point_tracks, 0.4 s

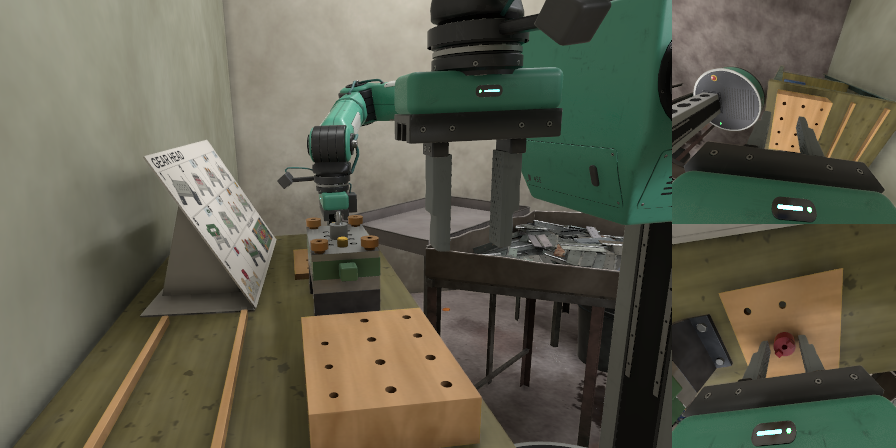R -2 52 908, 4 97 24, -11 -24 97, 43. L 107 6 361, 4 97 24, -99 6 -9, 39. Camera 1141, -4 -97 -24
0: (331.7, 189.6, 0.879)
1: (335.7, 253.7, 0.878)
2: (332.3, 244.5, 0.939)
10: (474.7, 72.1, 0.332)
11: (433.6, 233.2, 0.358)
12: (504.9, 228.4, 0.364)

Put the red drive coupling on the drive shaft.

0: (331.5, 190.7, 0.881)
1: (334.3, 251.4, 0.900)
2: (333.3, 248.4, 0.920)
10: (474.9, 72.0, 0.332)
11: (433.8, 233.1, 0.358)
12: (505.1, 228.3, 0.364)
